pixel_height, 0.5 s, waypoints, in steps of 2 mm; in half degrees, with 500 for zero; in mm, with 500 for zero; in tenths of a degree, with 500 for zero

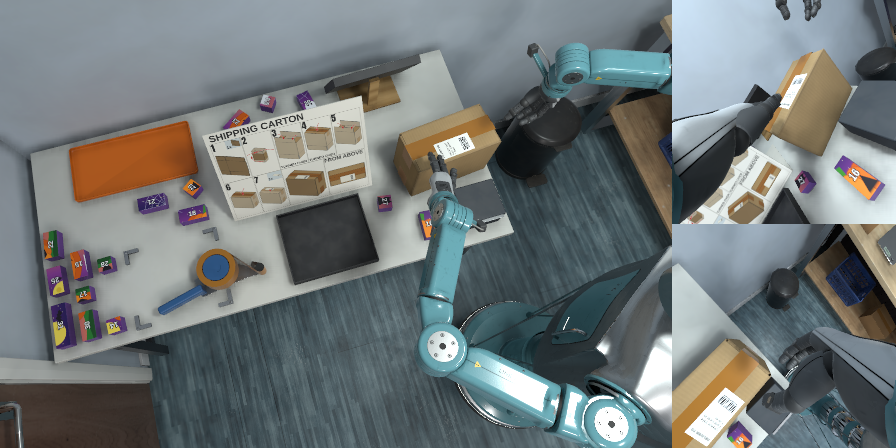R 445 1155 641, -60 76 -24, 71 65 29, 52, tips 15 13 124, 21 80 125, 4 81 125. L 234 1220 451, -12 99 8, -5 7 -100, 30, tips 55 -104 74, 27 -144 97, 4 -153 103. Base. Camera 2226, -1 96 30, 100 1 0

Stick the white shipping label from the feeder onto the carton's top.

R534109542500500500501t500500500i500500500m500500500 L418208513500500500498t500499501i500504503m500499499 B500500500
